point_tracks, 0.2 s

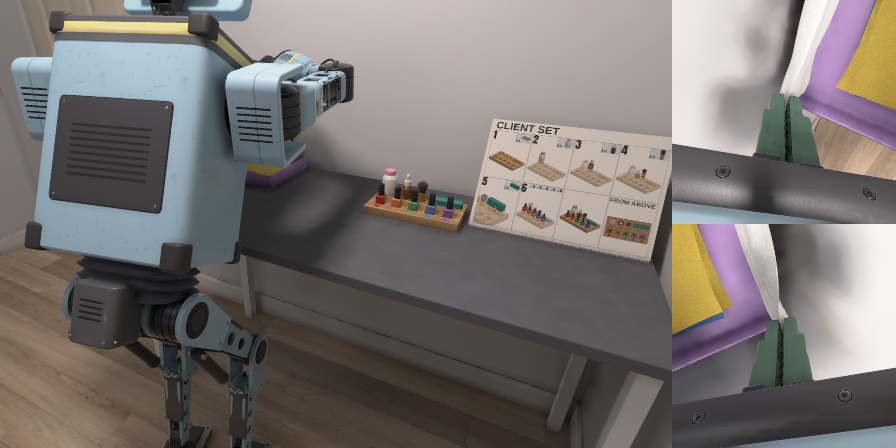R -182 -356 1454, 19 62 76, 40 -76 52, 2. L -370 -404 1541, 19 61 77, -40 76 -51, 2. Base. Camera 1314, 1 -89 -45
0: (273.3, 93.5, 1.363)
1: (282.2, 124.6, 1.448)
2: (285.1, 120.6, 1.460)
10: (223.6, 87.7, 1.449)
11: (234.9, 117.2, 1.535)
12: (238.0, 113.5, 1.546)
base: (0.000, 0.000, 0.000)

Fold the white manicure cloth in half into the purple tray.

0: (273.4, 99.9, 1.369)
1: (282.7, 129.6, 1.458)
2: (285.2, 125.9, 1.468)
10: (223.7, 93.4, 1.455)
11: (235.6, 121.7, 1.544)
12: (238.3, 118.2, 1.554)
